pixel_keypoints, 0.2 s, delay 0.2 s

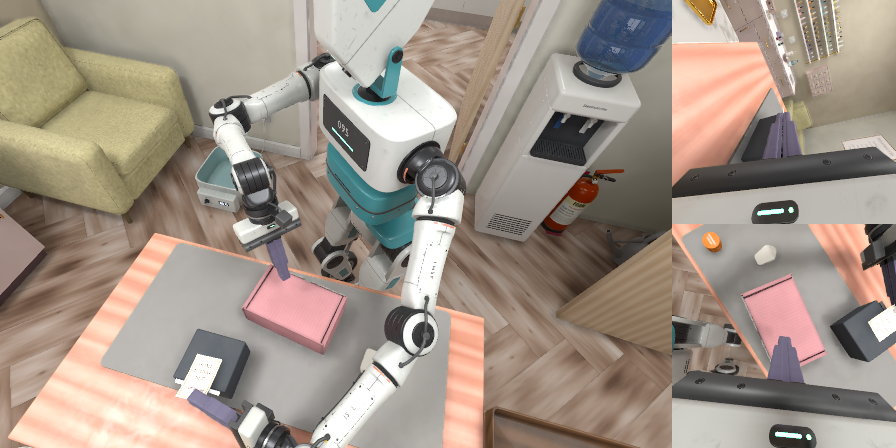R -122 115 807, 15 79 59, -83 43 -36, 0. L -280 351 695, -89 -26 37, -3 -78 -63, 0. Base. Camera 875, 4 -60 -80

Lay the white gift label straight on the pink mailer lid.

R434512500 L407796457359746463360751458 B500500500
